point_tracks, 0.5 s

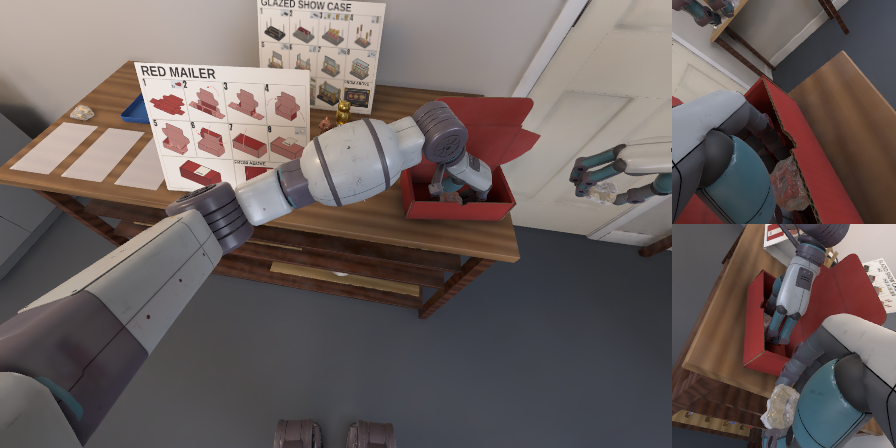R 533 -65 528, 10 37 93, -89 -38 25, 45, tips 21 23 153, 30 86 155, 6 92 154. L 303 -68 683, 1 35 94, -100 -3 2, 59, tips 21 -16 153, 30 -97 155, 5 -94 155. Base. Camera 1343, 0 -54 -84
0: (663.9, 154.4, 0.417)
1: (619.3, 196.6, 0.520)
2: (582.3, 185.2, 0.536)
3: (0.021, 0.023, 0.153)
4: (0.030, 0.086, 0.155)
5: (0.006, 0.092, 0.154)
10: (474.1, 172.2, 0.570)
11: (436.3, 196.5, 0.683)
12: (466.9, 197.3, 0.682)
13: (0.021, -0.016, 0.153)
14: (0.030, -0.097, 0.155)
15: (0.005, -0.094, 0.155)
base: (0.000, 0.000, 0.000)

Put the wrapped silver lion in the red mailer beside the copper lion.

0: (664.0, 154.4, 0.417)
1: (615.1, 195.2, 0.521)
2: (586.5, 186.4, 0.534)
3: (0.022, 0.042, 0.150)
4: (0.030, 0.076, 0.152)
5: (0.007, 0.086, 0.153)
10: (477.7, 166.5, 0.556)
11: (439.0, 192.3, 0.669)
12: (469.2, 193.1, 0.668)
13: (0.021, -0.020, 0.153)
14: (0.030, -0.096, 0.155)
15: (0.005, -0.097, 0.154)
